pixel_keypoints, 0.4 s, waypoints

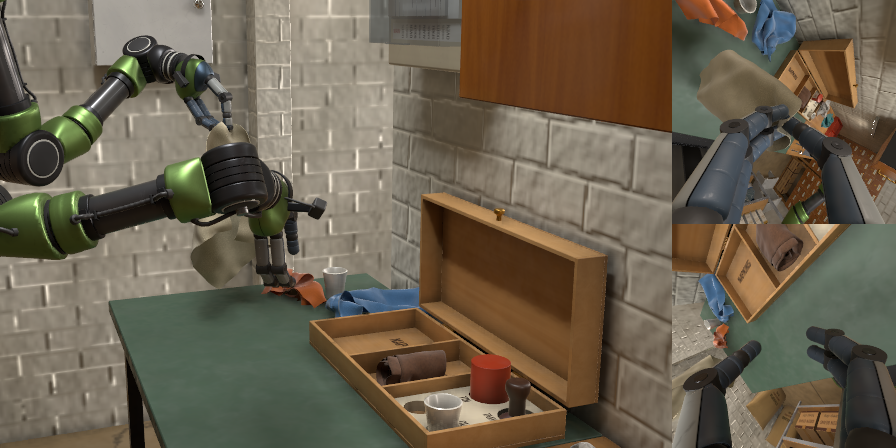R -72 57 1303, 19 73 66, -20 69 -70, 50, tips 0 -34 146, 12 32 146, -12 33 146. L -217 -194 1723, 57 81 -16, 64 -55 -53, 0, tips 0 4 145, 12 -4 147, -12 -1 147. Base. Camera 586, 0 -97 -23

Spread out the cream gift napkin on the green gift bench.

R419487506450535510436593515t500500499i500500500m500500500 L351257451396320454389331453t500476485i500521489m500521489 B500500500
